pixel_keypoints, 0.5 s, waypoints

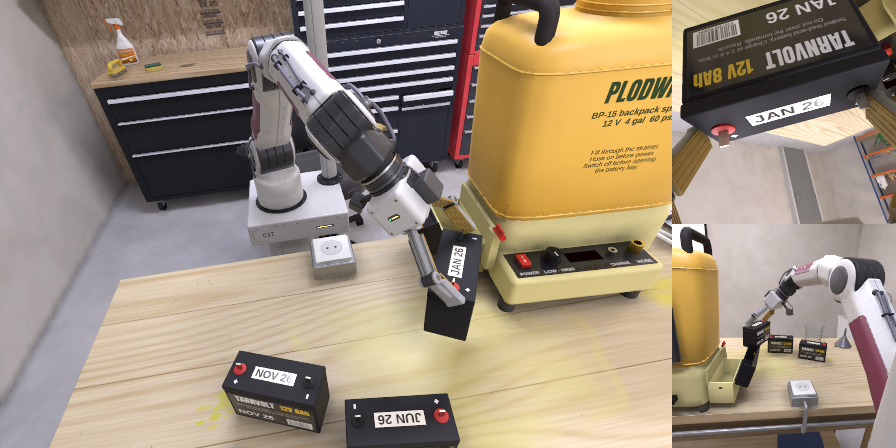R 195 60 568, 68 67 30, 35 -66 67, 138. Camera 635, -7 -78 -62

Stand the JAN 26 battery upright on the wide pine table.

R572550623598677627626580577
